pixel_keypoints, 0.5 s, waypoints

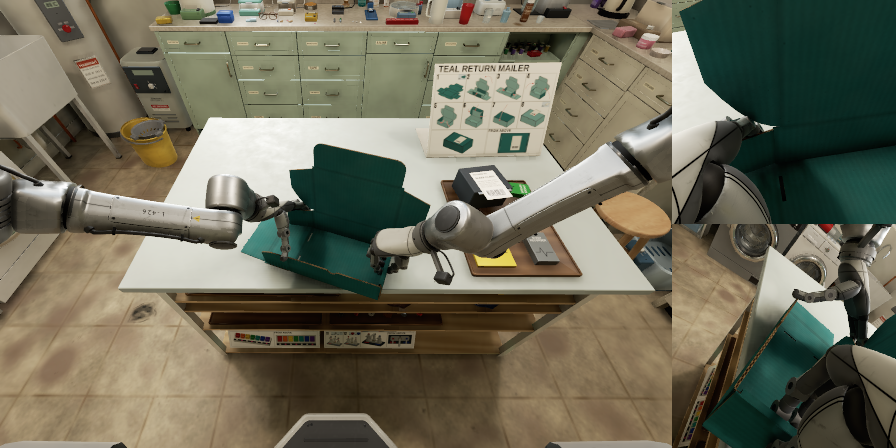R 118 105 687, 3 57 82, -94 -27 22, 4, tips 17 39 134, 27 59 135, 6 60 134, -11 60 131. L -92 37 748, 43 78 45, -22 58 -79, 104, tips 6 34 119, 24 -143 112, 7 -143 113, -11 -144 108. Base. Head 0 50. Camera 1452, 0 -64 -77

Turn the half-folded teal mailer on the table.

R556523505553562508546561502t503529487i495483493m500494498r500497499 L432487447458562464465514461t500495504i501500500m500501500r500500500 B500500500
